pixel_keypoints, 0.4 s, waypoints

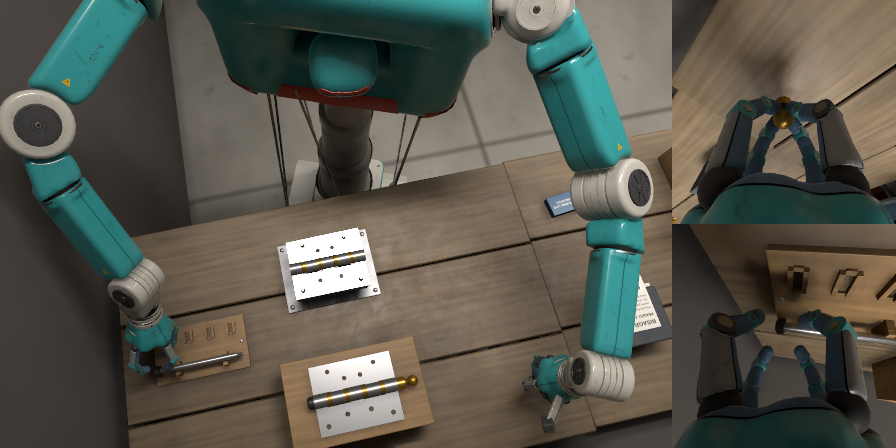R -348 260 990, -7 75 66, 85 40 -36, 49, tips 0 -36 124, 29 0 124, 0 27 124, -28 0 124. L 392 301 979, -6 32 94, -96 22 -14, 10, tips 0 12 121, 13 0 121, 0 -12 121, -11 0 121. Base. Camera 1943, 0 -32 -95

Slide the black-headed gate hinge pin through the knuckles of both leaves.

R311639500313688497331706503t500510499i495500499m500497499r504500499 L708663533657679513662671520t500478485i470500477m500530477r530500477 B500500500
